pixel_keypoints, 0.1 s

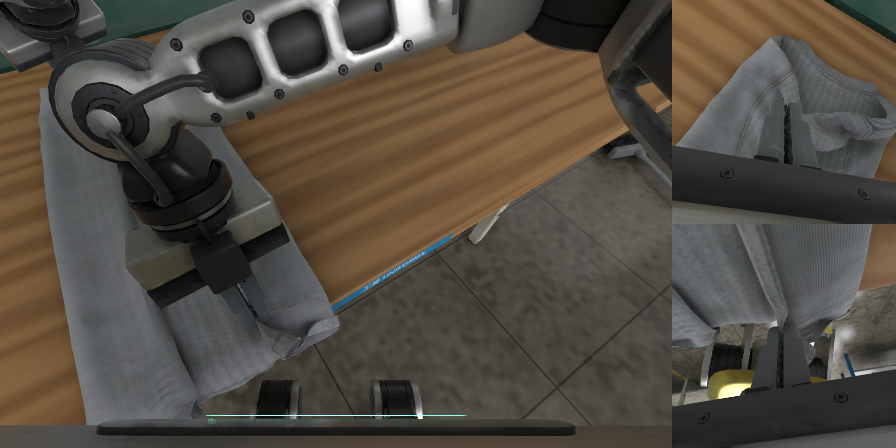R -83 86 319, 20 77 60, 84 -45 30, 2. L -390 -229 452, -55 2 83, 62 -66 43, 3. Base. Head 0 57. Camera 375, 0 -54 -84

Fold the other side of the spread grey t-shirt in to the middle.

R357506529404647525420633520 L213229556235283542217297537 B500500500 E500499
